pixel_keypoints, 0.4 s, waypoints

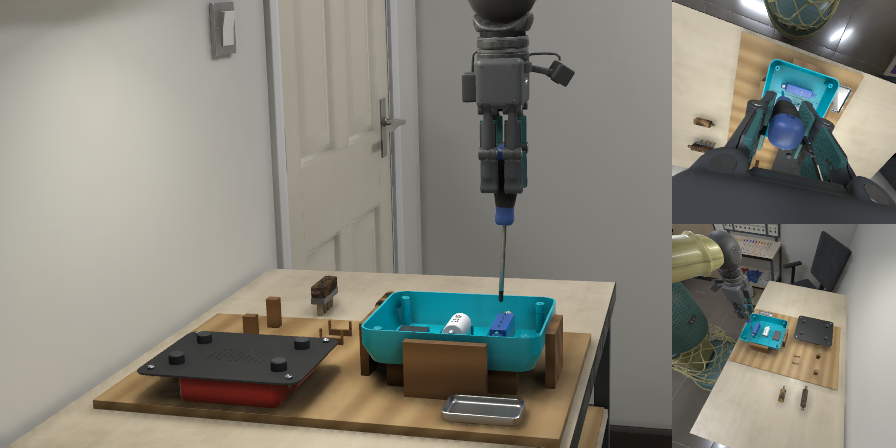R 211 -61 1372, 4 98 20, -29 20 -93, 31. Base. Camera 1339, -4 -98 -20

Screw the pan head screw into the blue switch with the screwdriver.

R665281499661424488672426511 B500500500
